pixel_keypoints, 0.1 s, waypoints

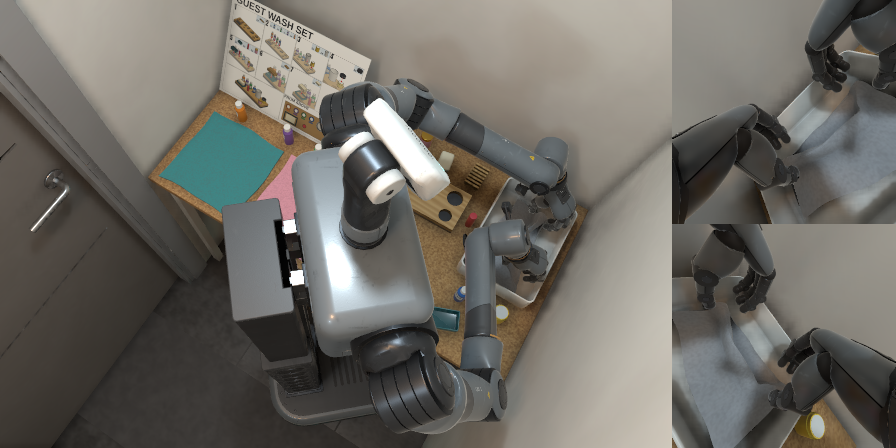R 448 99 1374, -14 33 93, 97 22 7, 36, tips 17 20 123, 26 73 124, 6 73 124, -15 73 121. L 527 -19 1422, -11 26 96, -73 -67 10, 36, tips 17 -20 124, 26 -73 125, 6 -73 125, -15 -74 120. Base. Camera 1408, 0 -36 -93

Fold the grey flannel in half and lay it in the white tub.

R703535490670554491689560491t500500500i500501500m500500500r500500500 L728463491697475491711494492t500500500i500500500m500499500r500500500 B500500500
